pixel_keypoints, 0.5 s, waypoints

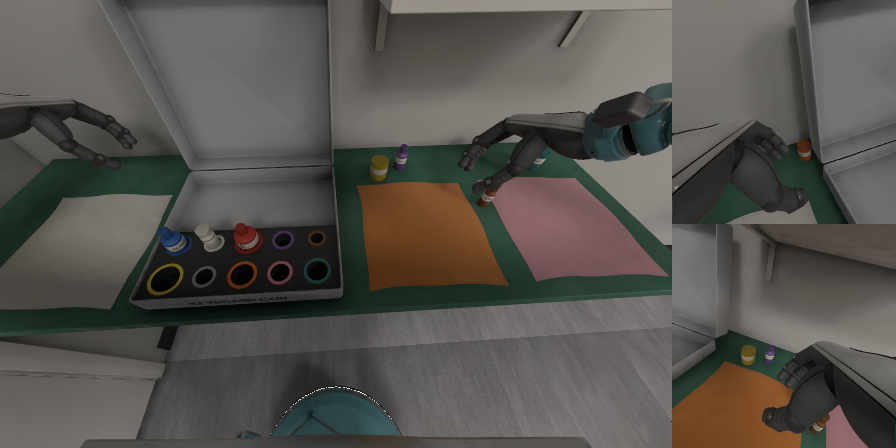R 232 -85 376, -46 52 72, 1 -81 59, 42, tips 15 18 124, 21 75 125, 4 75 126. L -395 -133 408, 49 44 75, 17 80 -58, 53, tips 15 -13 124, 21 -81 125, 4 -81 126. Base. Camera 374, 0 -59 -81

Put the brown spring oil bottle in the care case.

R772332557688439556675402557t500499500i500500500m500500500 L181304500275410496292371503t500500500i500500500m500500500 B500500500
